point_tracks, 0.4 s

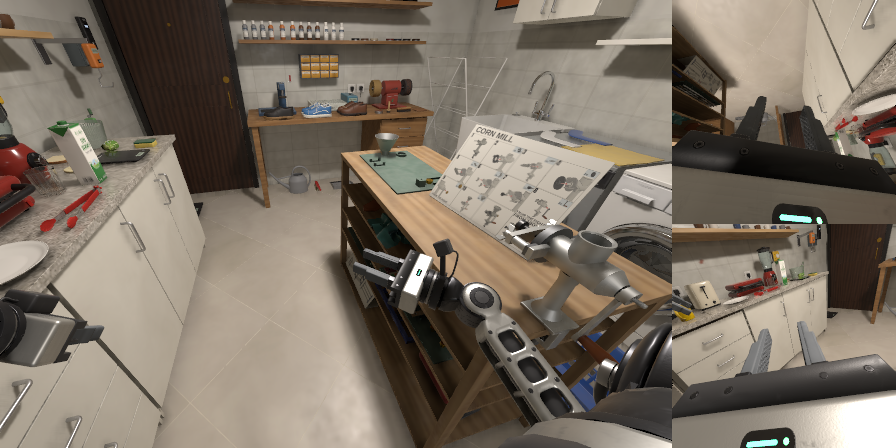R 57 76 520, -86 -29 42, 51 -51 69, 36. L -390 156 381, -21 34 92, -96 -25 -13, 46. Base. Head -30 34. Camera 1350, 0 -83 -56
0: (423.0, 283.7, 0.470)
1: (357.3, 269.3, 0.500)
2: (369.2, 252.4, 0.539)
10: (-11.4, 332.8, 0.271)
11: (47.0, 323.7, 0.377)
12: (95.8, 332.7, 0.385)
base: (0.000, 0.000, 0.000)
head: (-0.525, 0.595)

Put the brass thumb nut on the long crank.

0: (424.2, 283.7, 0.470)
1: (358.3, 269.3, 0.500)
2: (370.2, 252.4, 0.539)
10: (-9.0, 331.8, 0.272)
11: (48.3, 323.1, 0.378)
12: (97.0, 332.1, 0.386)
base: (0.005, 0.000, 0.010)
